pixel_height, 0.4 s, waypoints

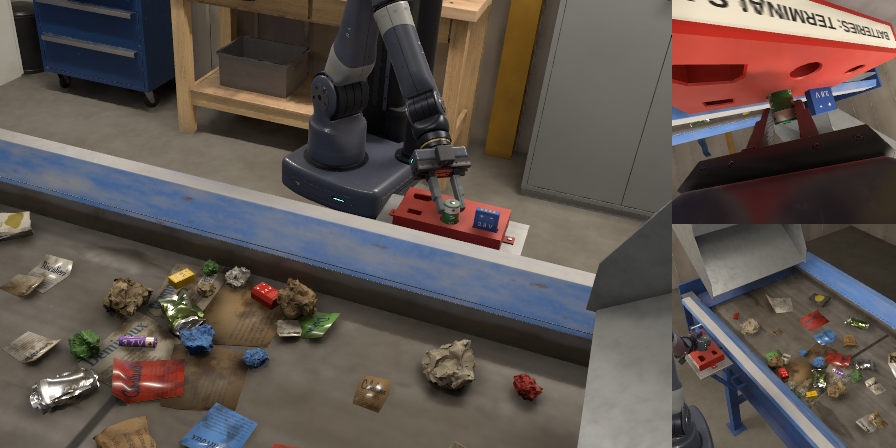R 266 759 1272, 20 55 -81, 97 -1 23, 32. Camera 914, 3 54 84, 100 -5 0

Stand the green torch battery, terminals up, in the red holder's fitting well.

R449208146500500500468
